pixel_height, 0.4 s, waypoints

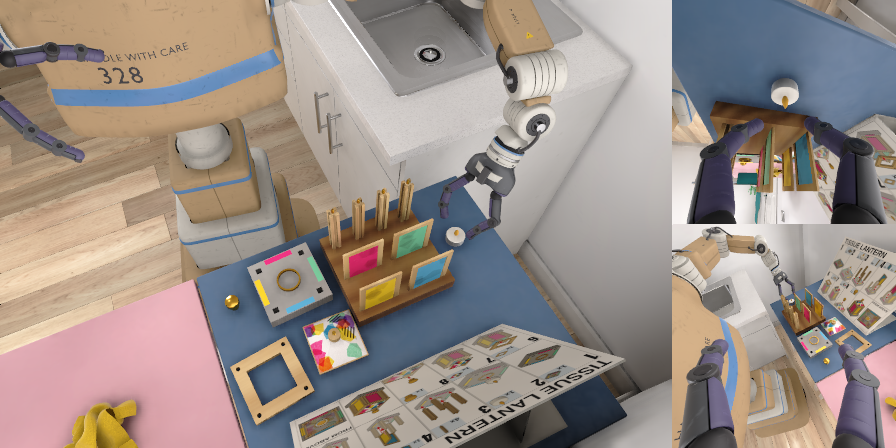R -350 443 462, 82 57 10, -4 23 -97, 126, tips 0 -74 146, 0 74 147. L 207 808 488, -39 85 -36, 68 0 -73, 47, tips 0 32 146, 0 -32 147. Base. Camera 872, -3 85 52, 100 4 0

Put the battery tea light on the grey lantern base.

R082102429 L456231023501501500501t500500500i500500500 B500500500
